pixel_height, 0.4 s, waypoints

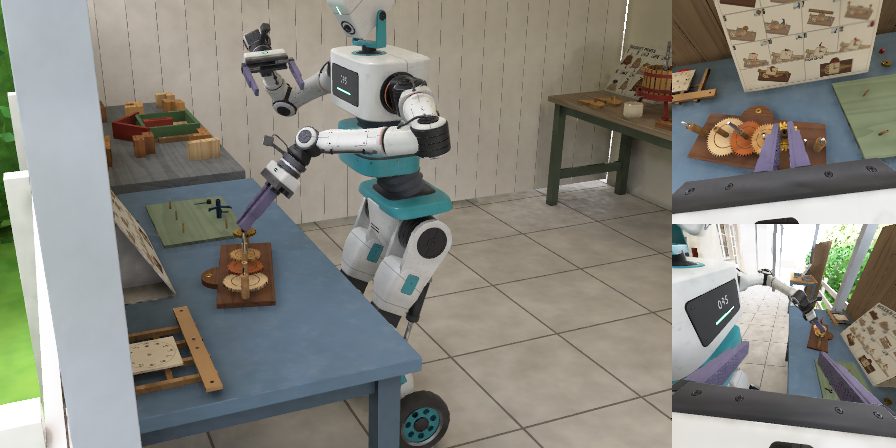R -173 449 2285, 33 41 -85, -94 5 -34, 128. L -234 680 1771, -65 72 -25, -36 0 93, 13. Base. Camera 784, 0 36 93, 100 1 0

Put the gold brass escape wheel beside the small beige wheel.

R278086335 L243226094500500500487
